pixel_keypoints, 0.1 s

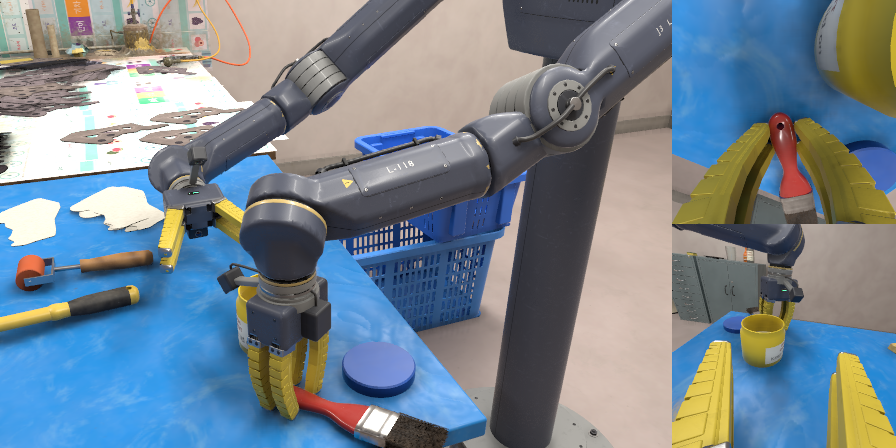R -176 43 902, 41 55 -73, -91 18 -38, 110. L -54 211 752, 0 90 43, 52 -37 77, 26. Camera 523, 0 -90 -44

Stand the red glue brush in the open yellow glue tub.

R360478500 L454636501462750488452765514
